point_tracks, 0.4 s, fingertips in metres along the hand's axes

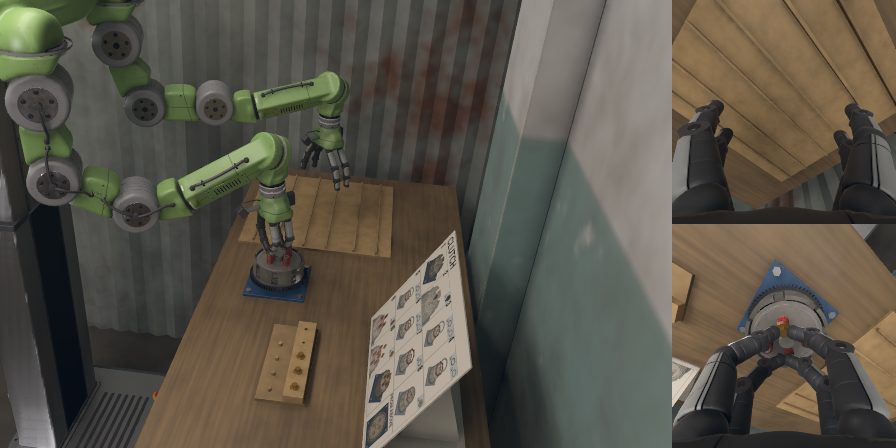R -142 53 1594, 0 83 56, -52 -47 71, 6, tips 19 -11 146, 18 11 146, -18 6 146, -18 -5 146. L -31 -141 1897, -8 86 51, -64 -44 63, 126, tips 18 76 146, 18 -76 146, -18 -71 147, -18 72 147. Base. Camera 975, 8 -86 -51
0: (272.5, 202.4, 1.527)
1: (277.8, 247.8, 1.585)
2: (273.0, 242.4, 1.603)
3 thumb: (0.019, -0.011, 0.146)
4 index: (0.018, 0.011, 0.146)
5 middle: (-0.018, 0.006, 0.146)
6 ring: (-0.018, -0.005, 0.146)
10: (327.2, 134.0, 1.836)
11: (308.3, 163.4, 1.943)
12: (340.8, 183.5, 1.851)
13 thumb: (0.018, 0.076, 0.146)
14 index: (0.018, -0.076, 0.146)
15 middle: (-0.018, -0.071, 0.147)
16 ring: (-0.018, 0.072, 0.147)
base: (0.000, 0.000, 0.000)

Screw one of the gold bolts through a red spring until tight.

0: (273.1, 203.7, 1.524)
1: (273.8, 251.1, 1.573)
2: (277.6, 247.0, 1.590)
3 thumb: (0.019, -0.003, 0.142)
4 index: (0.018, -0.002, 0.141)
5 middle: (-0.018, -0.006, 0.140)
6 ring: (-0.018, 0.007, 0.140)
10: (327.3, 134.1, 1.836)
11: (308.4, 163.5, 1.943)
12: (340.8, 183.5, 1.851)
